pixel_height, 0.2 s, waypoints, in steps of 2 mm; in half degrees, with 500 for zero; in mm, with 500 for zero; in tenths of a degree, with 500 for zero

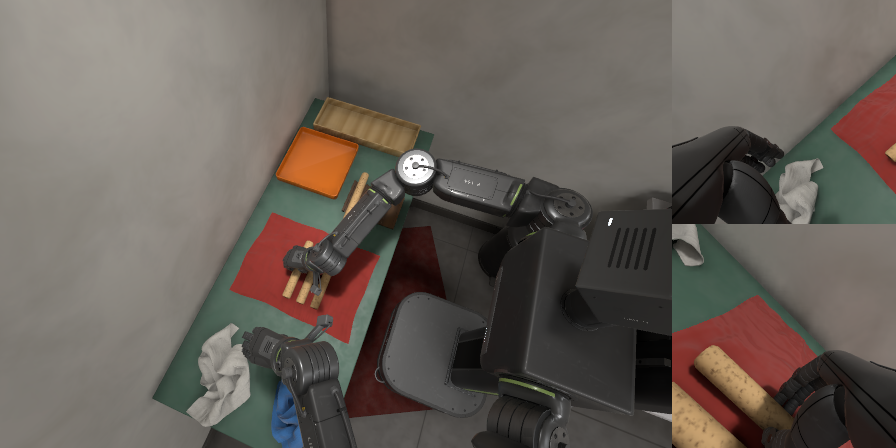R -117 953 262, 1 100 1, -95 0 33, 20, tips 12 24 104, 18 56 106, 4 56 105, -11 55 102, -23 52 92. L -130 733 45, -1 100 0, 93 1 -36, 81, tips 13 10 103, 18 -89 104, 3 -90 105, -11 -90 102, -24 -88 86. Base. Camera 1783, 0 92 39, 100 1 0

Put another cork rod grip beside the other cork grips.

R299269412501501500485t501511497i500493499m500496498r500499500l499501500 L274341525500500500500 B500500500
